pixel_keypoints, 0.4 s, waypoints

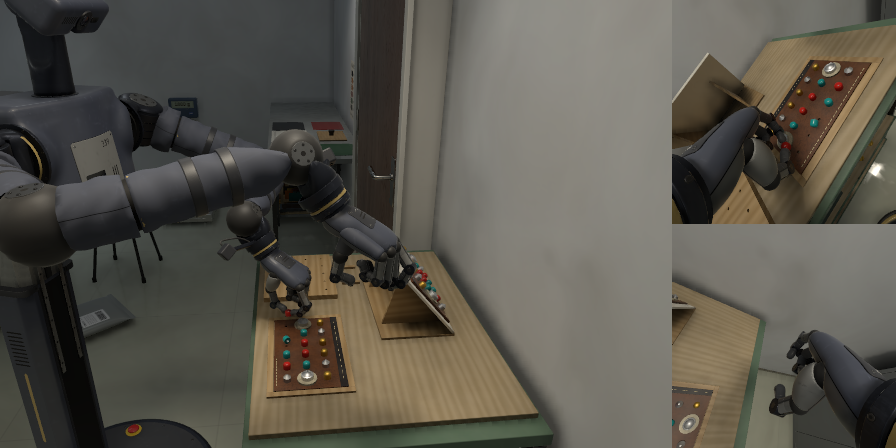R 50 96 733, -1 92 39, 98 9 -18, 28, tips 16 17 107, 16 77 108, 6 43 74, -10 40 66, -21 39 59. L -96 189 1053, -1 92 39, -93 -15 32, 2, tips 18 -34 106, 20 -58 108, 7 -45 63, -10 -42 56, -22 -42 51. Base. Camera 625, 1 -92 -39

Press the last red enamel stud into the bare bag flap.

R536482500515593501550599500t500500499i500500500m500500500r500500500l500500499 L449574469448651469454653471t501492496i501509495m500500500r500500501l501501501 B500500500
